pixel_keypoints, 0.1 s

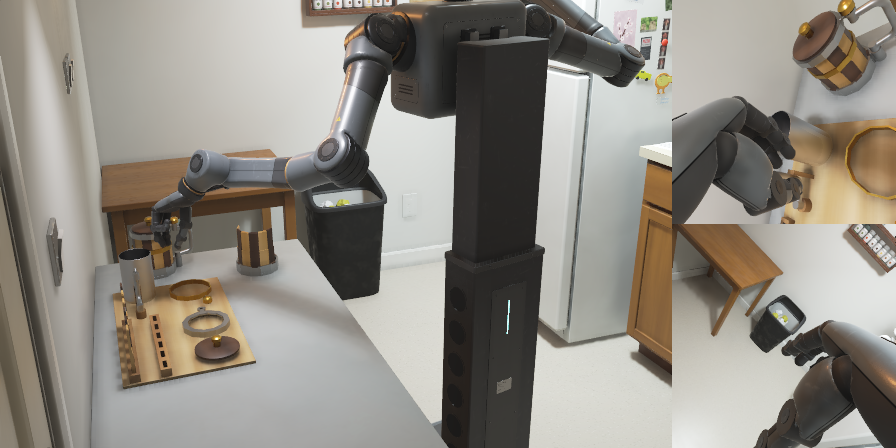R 538 -528 2165, 3 94 34, -49 -28 82, 96, tips 17 -13 122, 29 106 123, 6 107 125, -18 107 121. L -395 42 1722, -10 99 14, 88 15 -46, 20, tips 17 -28 123, 25 -65 125, 6 -65 124, -13 -40 67. Base. Camera 1603, -3 -94 -34

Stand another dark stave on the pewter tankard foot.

R678177500 L326458487333535483315533479t500500500i500500500m500500500r500500500 B500500500
